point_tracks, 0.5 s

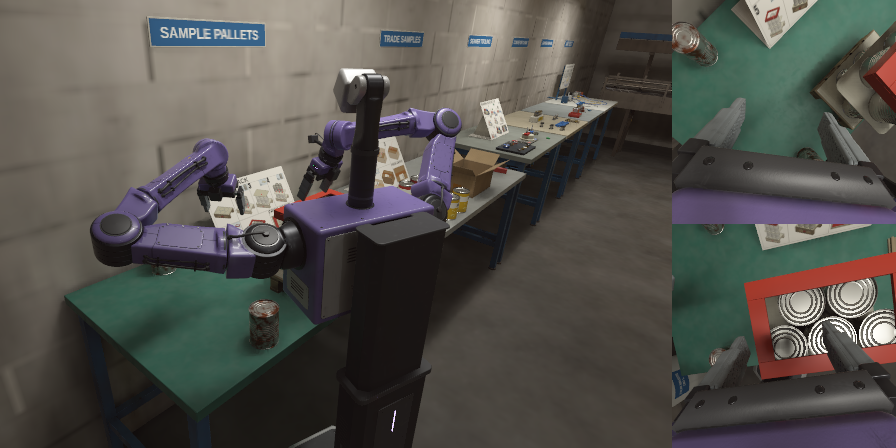R -69 -100 1316, -38 70 61, 61 -30 73, 94. L -328 -48 1272, -2 62 78, 100 8 -3, 94. Base. Camera 847, 6 -90 -42
0: (327.0, 159.3, 1.243)
1: (299.9, 194.9, 1.274)
2: (324.2, 185.8, 1.357)
10: (216.0, 177.9, 1.178)
11: (242.9, 208.2, 1.270)
12: (204.7, 205.2, 1.274)
base: (0.000, 0.000, 0.000)

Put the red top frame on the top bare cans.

0: (343.7, 143.9, 1.239)
1: (316.3, 180.1, 1.270)
2: (339.8, 171.8, 1.353)
10: (216.0, 178.0, 1.178)
11: (242.8, 208.2, 1.270)
12: (204.6, 205.2, 1.274)
